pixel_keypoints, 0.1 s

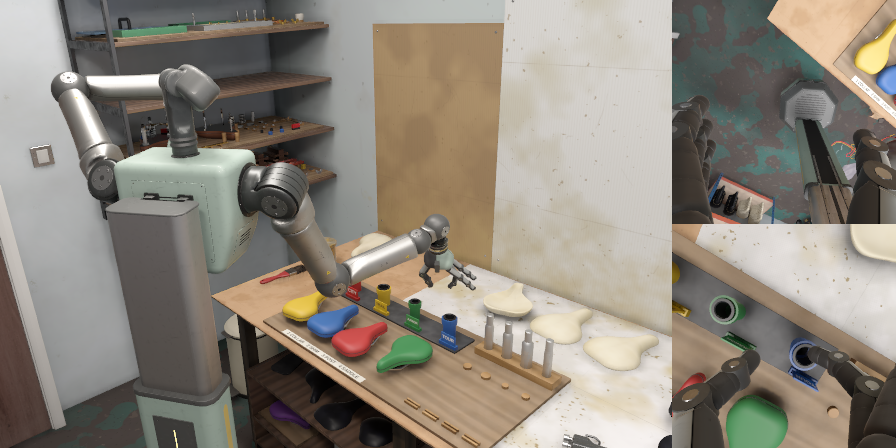R 335 192 1854, 15 79 60, 96 2 -27, 44, tips 0 -32 145, 23 103 129, 0 30 147, -23 102 129. L -490 -155 1897, 5 93 36, 95 6 -29, 126, tips 0 76 145, 23 -74 147, 0 -74 147, -23 -74 147. Base. Camera 1059, -5 -93 -36

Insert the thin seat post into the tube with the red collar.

R615551480604594480628595479t500499500i500499500m500500500r500500500 L346375500 B500500500
